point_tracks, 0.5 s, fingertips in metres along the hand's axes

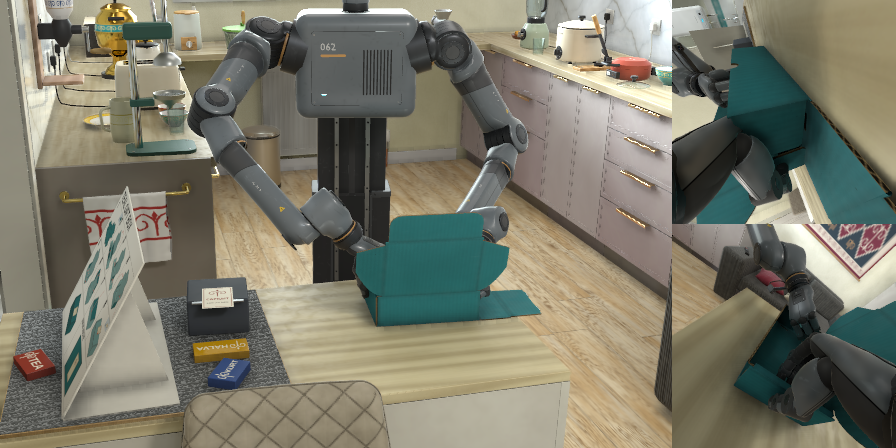R 89 139 1845, 5 93 35, 99 -8 8, 13, tips 17 21 124, 24 51 121, 6 50 120, -13 40 67. L 283 159 1830, 22 73 -65, 97 -9 22, 0, tips 14 -32 109, 24 -46 105, 6 -45 63, -14 -43 56. Base. Camera 1686, 0 -94 -34
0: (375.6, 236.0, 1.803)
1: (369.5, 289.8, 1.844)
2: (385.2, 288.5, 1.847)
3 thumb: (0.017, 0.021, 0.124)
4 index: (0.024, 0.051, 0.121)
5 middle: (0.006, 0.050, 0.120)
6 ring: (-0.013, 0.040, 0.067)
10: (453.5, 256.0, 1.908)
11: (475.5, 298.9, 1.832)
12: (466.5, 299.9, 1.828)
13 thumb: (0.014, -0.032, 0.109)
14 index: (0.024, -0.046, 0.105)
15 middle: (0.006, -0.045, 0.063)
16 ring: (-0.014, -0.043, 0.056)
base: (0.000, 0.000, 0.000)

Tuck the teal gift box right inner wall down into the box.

0: (363.4, 236.1, 1.798)
1: (368.6, 289.2, 1.841)
2: (377.9, 287.2, 1.842)
3 thumb: (0.021, 0.064, 0.107)
4 index: (0.023, 0.041, 0.117)
5 middle: (0.006, 0.033, 0.110)
6 ring: (-0.013, 0.040, 0.061)
10: (453.3, 259.4, 1.913)
11: (475.7, 301.7, 1.835)
12: (466.7, 302.8, 1.831)
13 thumb: (0.022, -0.058, 0.092)
14 index: (0.023, -0.030, 0.092)
15 middle: (0.006, -0.045, 0.064)
16 ring: (-0.013, -0.043, 0.056)
